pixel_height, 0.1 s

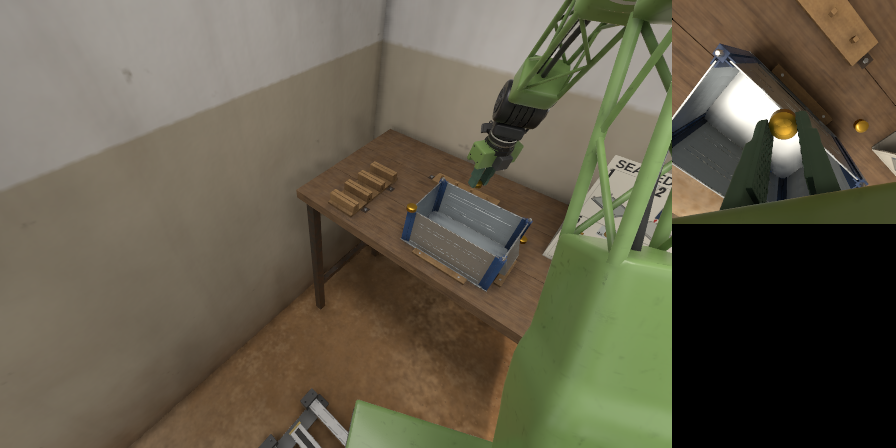R 387 548 666, -3 99 11, 96 0 28, 25. Camera 706, 0 73 69, 100 0 0

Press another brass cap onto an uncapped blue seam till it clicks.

R458175158501516500475
